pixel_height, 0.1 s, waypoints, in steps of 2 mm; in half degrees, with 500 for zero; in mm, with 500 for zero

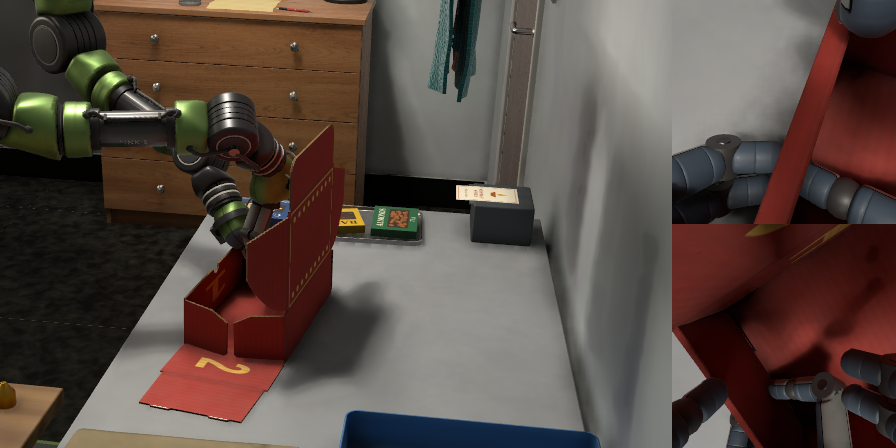R -60 615 1379, 12 99 6, -66 12 -74, 65, tips 0 -42 142, 12 41 143, -12 41 143. L -70 691 1429, 59 81 3, 0 3 -100, 4, tips 0 11 130, 12 -8 129, -12 -12 133. Camera 1486, 1 38 92, 100 -3 0

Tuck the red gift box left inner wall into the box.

R282254429500499500499t500500500i500501500m500500500 L278276397500500500496t500493497i500509493m500506497
